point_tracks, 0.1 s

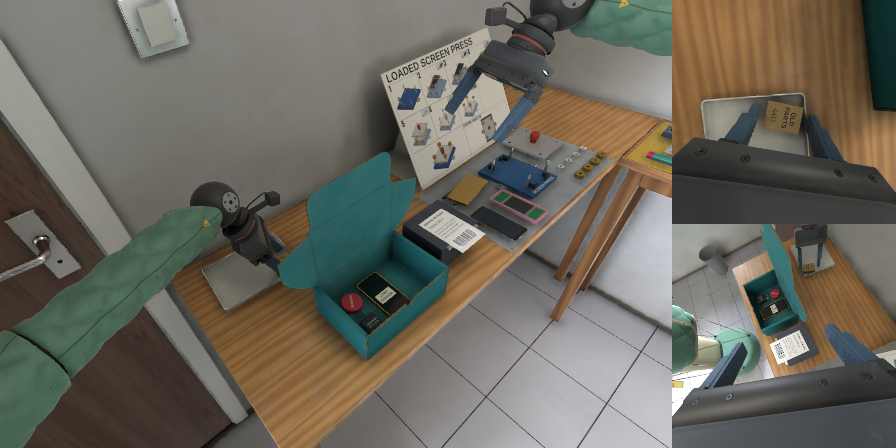R 240 -180 641, -51 79 35, -43 -59 68, 110. L -124 78 832, 48 54 69, 32 63 -71, 64. Base. Camera 639, -9 -73 -68
0: (521.6, 52.9, 0.599)
1: (501.9, 134.7, 0.597)
2: (449.7, 104.8, 0.686)
10: (245.0, 229.3, 0.749)
11: (283.7, 271.3, 0.802)
12: (275.7, 245.1, 0.862)
base: (0.000, 0.000, 0.000)

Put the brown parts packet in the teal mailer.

0: (521.4, 52.9, 0.599)
1: (501.7, 134.7, 0.597)
2: (449.6, 104.9, 0.686)
10: (244.9, 229.7, 0.748)
11: (283.4, 271.0, 0.803)
12: (275.8, 246.1, 0.860)
